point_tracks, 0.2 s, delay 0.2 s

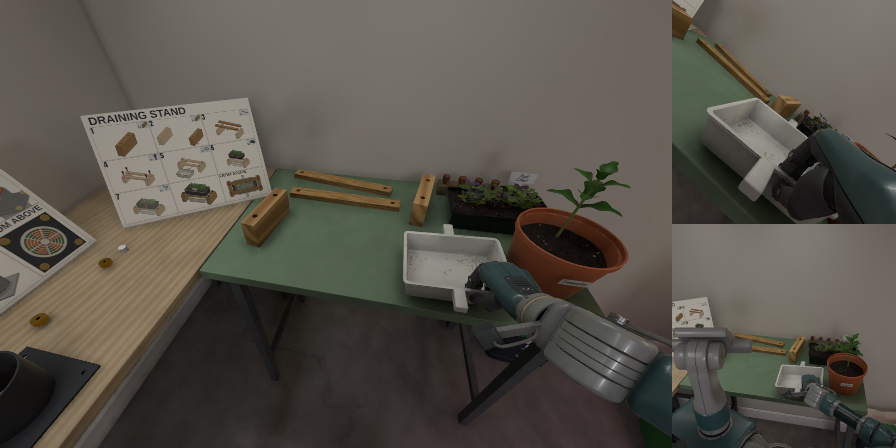R 267 137 504, 0 46 89, -1 -89 46, 0, tips 15 41 124, 21 53 126, 5 51 124, -13 48 122, -27 49 109. Base. Head 31 40. Camera 481, 0 -76 -65
0: (509.5, 275.9, 0.398)
1: (474.1, 298.7, 0.500)
2: (471.5, 288.3, 0.509)
3: (0.015, 0.041, 0.124)
4: (0.021, 0.053, 0.126)
5: (0.005, 0.051, 0.124)
6: (-0.013, 0.048, 0.122)
7: (-0.027, 0.049, 0.109)
base: (0.000, 0.000, 0.000)
head: (0.549, 0.701)

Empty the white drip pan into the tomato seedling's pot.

0: (511.2, 276.1, 0.398)
1: (474.4, 298.9, 0.500)
2: (471.9, 288.5, 0.509)
3: (0.015, 0.072, 0.107)
4: (0.018, 0.028, 0.112)
5: (0.005, 0.044, 0.119)
6: (-0.011, 0.044, 0.120)
7: (-0.026, 0.049, 0.109)
